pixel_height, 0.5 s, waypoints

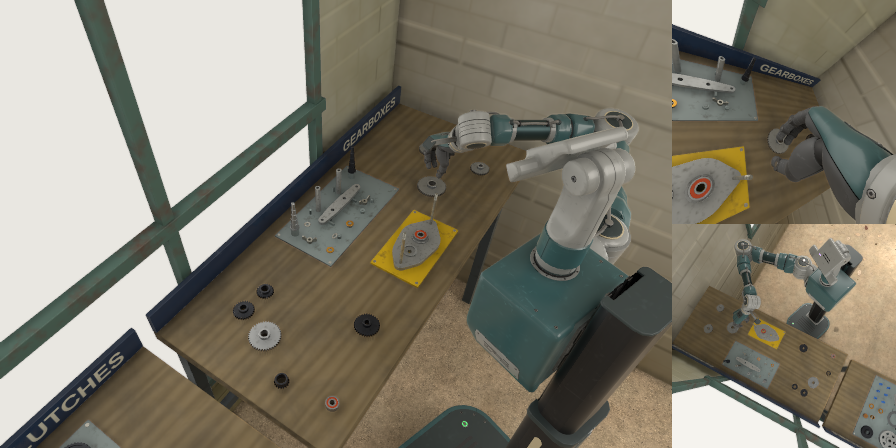R 264 913 1054, 0 100 0, -32 0 95, 26, tips 15 27 124, 24 67 125, 6 68 125, -10 40 66, -21 39 60. Base. Camera 1091, 0 73 68, 100 0 0

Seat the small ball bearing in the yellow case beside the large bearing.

R408220162500445500518t500491500i500509500m500509501r499500500l501500500 B500500500
